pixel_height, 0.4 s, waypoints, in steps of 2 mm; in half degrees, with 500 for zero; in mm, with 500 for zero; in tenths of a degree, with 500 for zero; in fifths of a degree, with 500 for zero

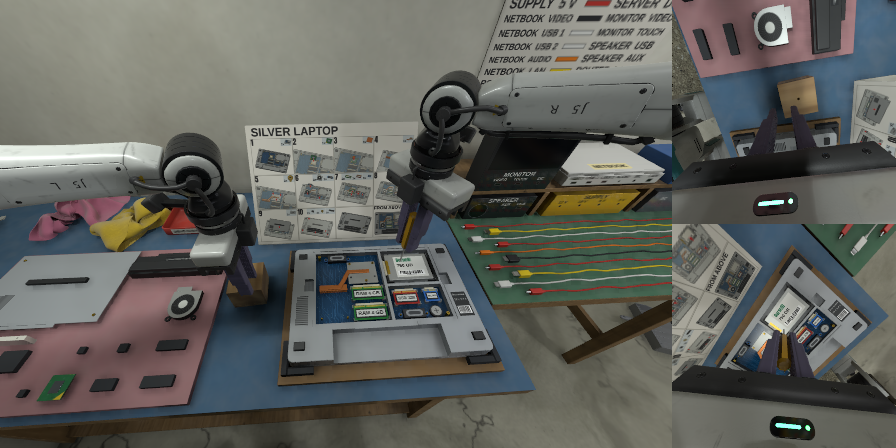R 142 367 320, 0 100 0, 54 0 -84, 17. L -173 418 260, -1 100 0, -6 0 100, 26. Base. Head 0 45. Camera 1332, 0 71 71, 100 0 0

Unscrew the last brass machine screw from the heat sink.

R438249483500609500483 L306273458500499499499 B500500500
